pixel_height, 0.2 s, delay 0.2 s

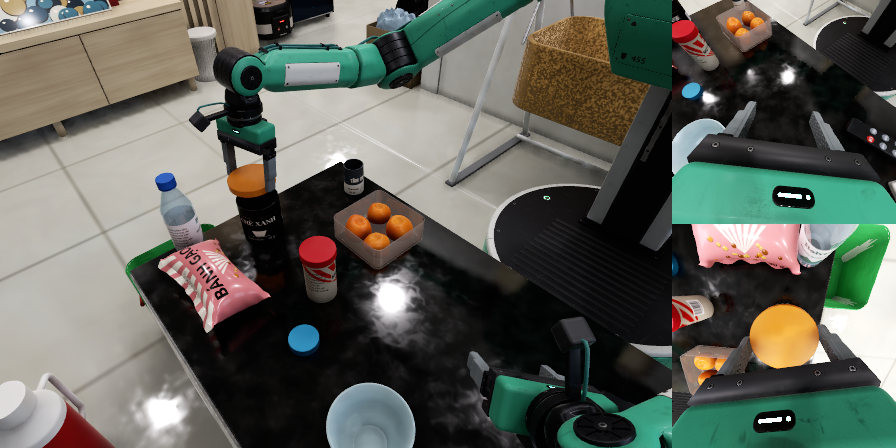R -196 495 687, -8 99 -11, -82 0 57, 95. L 196 496 259, 1 64 77, 98 15 -14, 80. Camera 654, -3 68 73, 100 4 0

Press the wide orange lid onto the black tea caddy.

R252182141500500500488
